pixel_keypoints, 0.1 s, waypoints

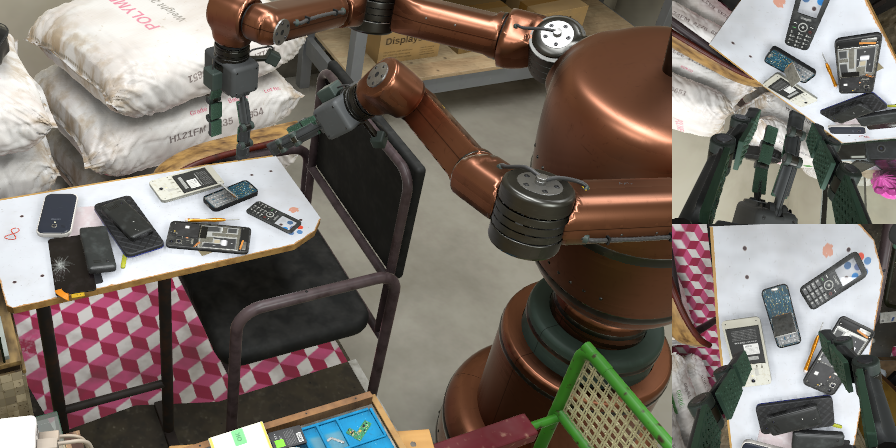R -207 -166 1653, -11 76 64, 64 55 -54, 80. L -89 -159 1585, -68 25 68, -50 52 -69, 57. Camera 1116, 11 -76 -65

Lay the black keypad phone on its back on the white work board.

done
